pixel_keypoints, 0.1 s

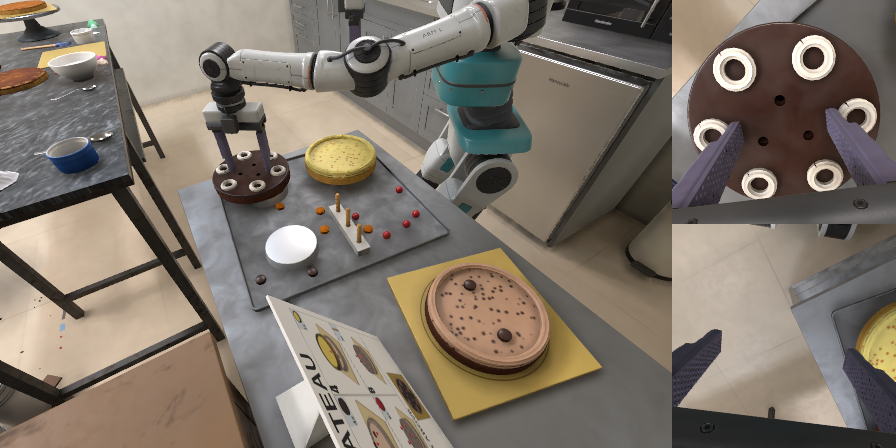R 57 -484 933, 5 70 71, -8 71 -70, 128. L -225 -149 829, 5 69 72, 99 4 -11, 87. Base. Camera 545, -5 -70 -71

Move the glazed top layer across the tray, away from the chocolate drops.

R518183500 L401351500435414500393413501 B500500500
